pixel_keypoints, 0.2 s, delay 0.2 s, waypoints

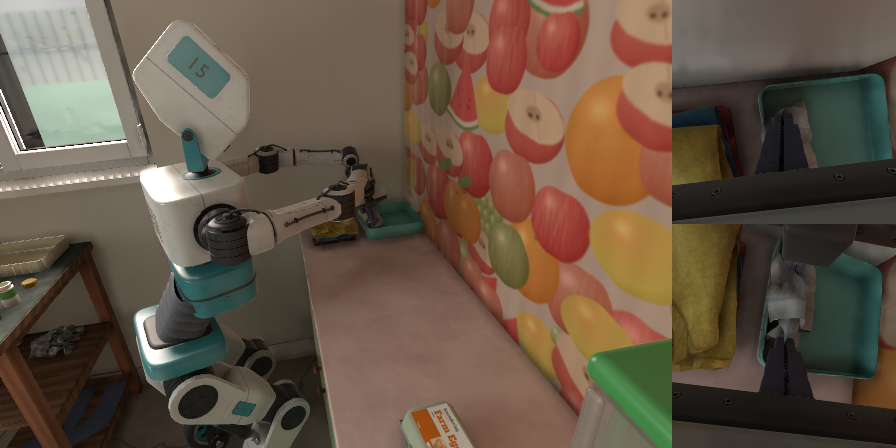R 142 -12 1489, 23 60 77, 93 -37 1, 2. L 121 -65 1605, 27 70 66, 93 -36 1, 2. Base. Camera 701, -8 -90 -43

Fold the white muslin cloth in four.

R530446487531480488540476488 L520427488529460489527461489 B500500500
